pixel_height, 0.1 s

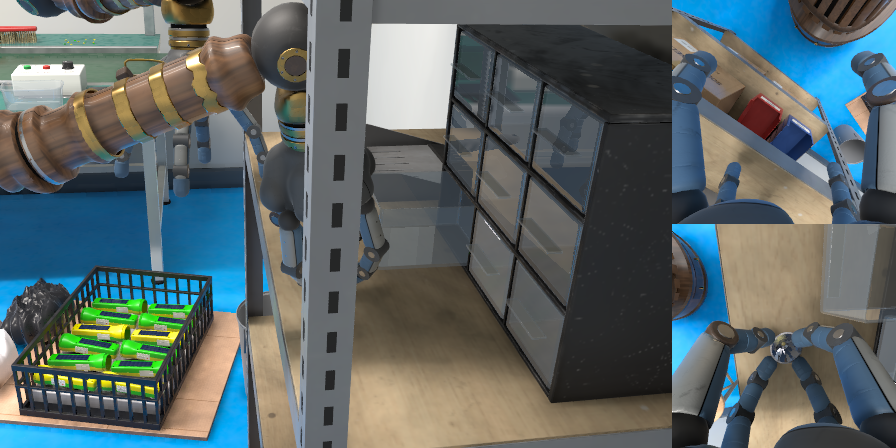R 14 430 784, 17 96 24, 82 0 -58, 38, tips 0 -29 179, 27 0 178, 0 29 179, -27 0 178. L -202 432 1071, 2 99 -16, -100 2 -2, 195, tips 0 110 179, 110 0 179, 0 -110 179, -110 0 179. Camera 479, 2 44 90, 100 -4 0

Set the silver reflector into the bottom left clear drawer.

R338241069512500491485t500501500m500498499 L193167047500500500500
